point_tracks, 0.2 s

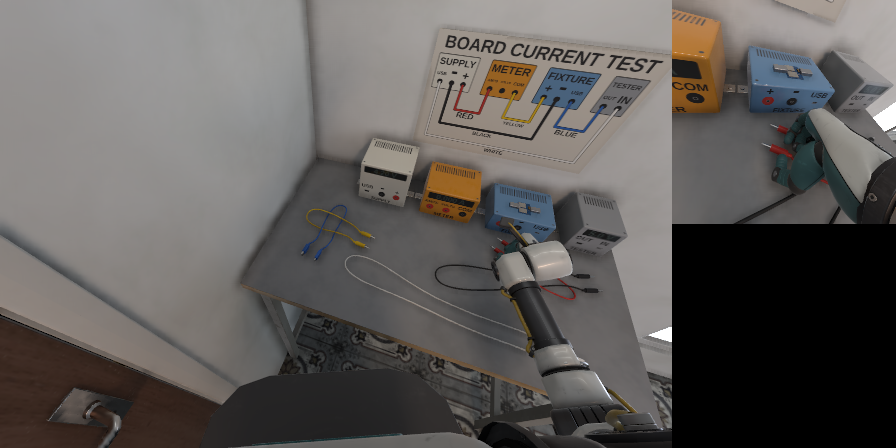R 465 83 801, -19 38 91, 77 -51 37, 8, tips 18 30 106, 18 62 107, 6 43 74, -10 40 66, -21 39 60. Base. Head -3 52. Camera 682, 0 -62 -78
0: (535.8, 238.7, 0.692)
1: (497.7, 255.4, 0.796)
2: (503.3, 249.9, 0.807)
3: (0.018, 0.030, 0.106)
4: (0.018, 0.062, 0.107)
5: (0.006, 0.043, 0.074)
6: (-0.010, 0.040, 0.066)
7: (-0.021, 0.039, 0.060)
base: (0.000, 0.000, 0.000)
head: (-0.058, 0.899)

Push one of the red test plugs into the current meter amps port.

0: (534.2, 241.2, 0.700)
1: (496.2, 258.1, 0.803)
2: (501.8, 252.6, 0.814)
4: (0.017, 0.065, 0.108)
5: (0.006, 0.044, 0.074)
6: (-0.010, 0.041, 0.066)
7: (-0.021, 0.039, 0.059)
base: (0.000, 0.000, 0.001)
